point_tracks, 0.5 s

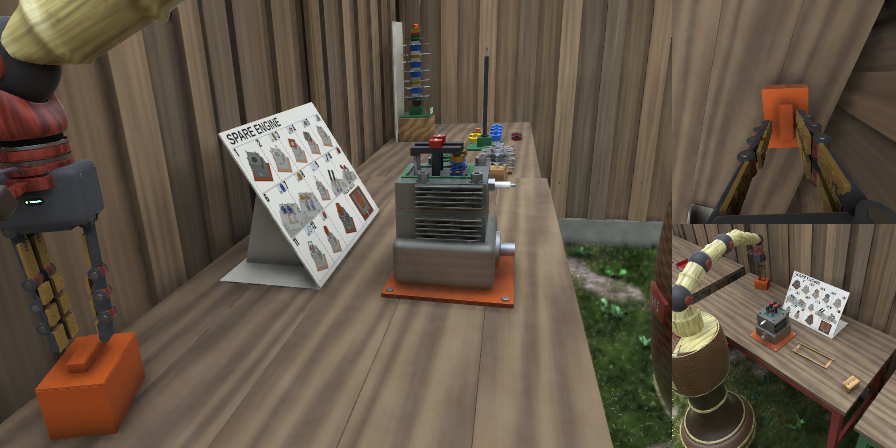R -282 111 562, 7 94 33, -100 9 -3, 34. Base. Camera 381, -7 -94 -33
0: (53.6, 221.2, 0.523)
1: (105.8, 320.7, 0.563)
2: (56.6, 325.1, 0.562)
base: (0.000, 0.000, 0.000)

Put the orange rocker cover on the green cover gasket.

0: (54.8, 229.2, 0.527)
1: (106.8, 327.2, 0.567)
2: (57.8, 331.9, 0.566)
